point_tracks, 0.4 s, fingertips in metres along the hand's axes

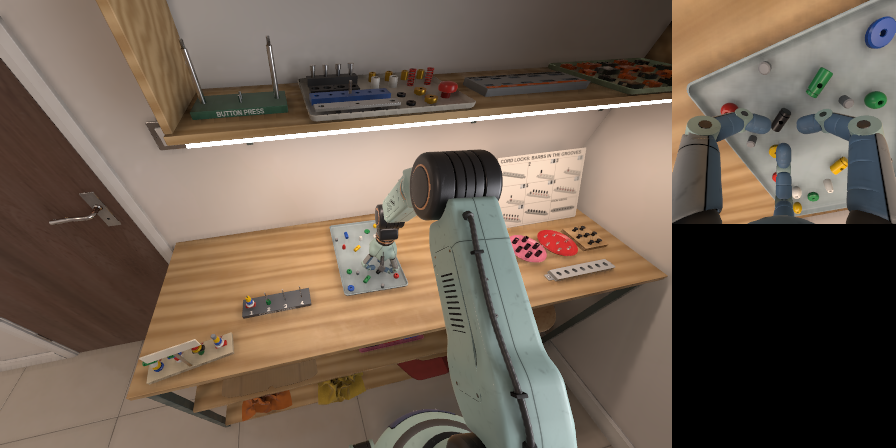R 156 155 896, 0 71 71, -76 -46 46, 32, tips 0 -24 132, 21 12 132, -21 11 132. Base. Camera 774, 0 -71 -71
0: (382.5, 244.4, 0.811)
1: (384.1, 269.8, 0.884)
2: (372.1, 262.0, 0.908)
3 thumb: (0.000, -0.024, 0.132)
4 index: (0.021, 0.012, 0.132)
5 middle: (-0.021, 0.011, 0.132)
base: (0.000, 0.000, 0.000)

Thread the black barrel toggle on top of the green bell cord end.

0: (381.7, 248.6, 0.825)
1: (383.2, 273.0, 0.899)
2: (371.6, 265.2, 0.923)
5 middle: (-0.021, 0.012, 0.132)
